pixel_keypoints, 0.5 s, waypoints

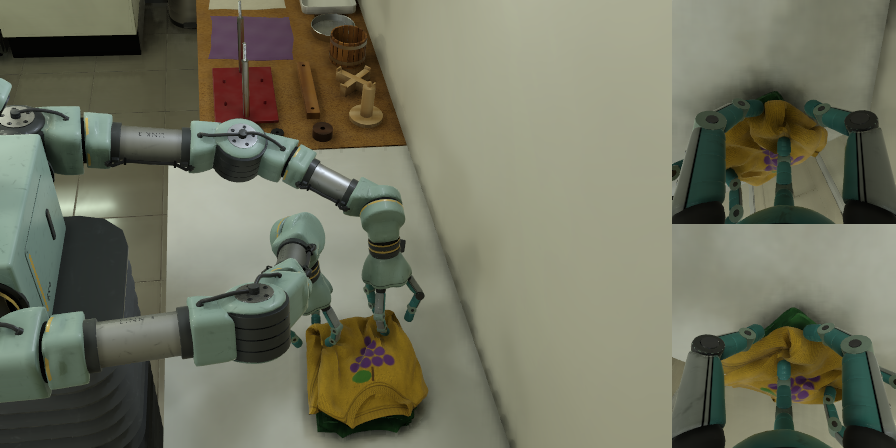R -42 210 1379, 10 79 61, 89 -34 30, 51, tips 0 -34 147, 29 17 147, -29 17 147. L 107 185 1415, 10 89 44, 98 -16 8, 54, tips 0 35 147, 30 -17 147, -30 -17 147. Base. Camera 1995, 6 -70 -71

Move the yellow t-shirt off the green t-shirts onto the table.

R469603510459683509494659510t500500500i500501500m500500500 L548569509571642509532652508t500500500i500500500m500500499 B500500500
